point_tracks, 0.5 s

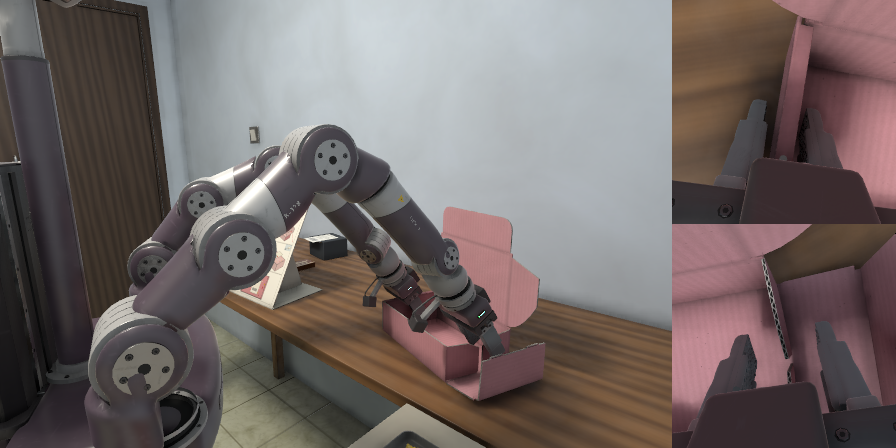R 283 227 753, 52 77 37, 40 17 -90, 49. L 202 218 974, 53 76 39, 39 19 -90, 28. Base. Camera 446, -3 -98 -20
0: (458.3, 298.2, 0.708)
1: (470.9, 334.5, 0.784)
2: (497.4, 350.5, 0.722)
10: (394.2, 277.1, 0.928)
11: (422.8, 315.3, 0.952)
12: (411.4, 307.6, 0.996)
base: (0.000, 0.000, 0.000)

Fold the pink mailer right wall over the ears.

0: (491.8, 269.1, 0.644)
1: (482.2, 305.7, 0.746)
2: (529.6, 338.1, 0.651)
10: (394.5, 277.5, 0.931)
11: (420.0, 313.2, 0.968)
12: (415.2, 310.0, 0.986)
